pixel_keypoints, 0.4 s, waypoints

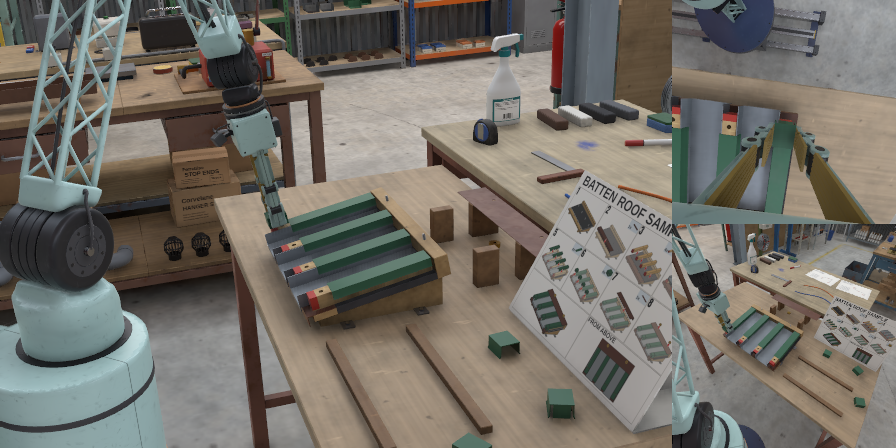R -136 -26 1933, 23 88 42, -26 -36 90, 36. Base. Camera 816, -6 -92 -38

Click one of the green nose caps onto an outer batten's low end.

R424413503442491506437480501 B500500500
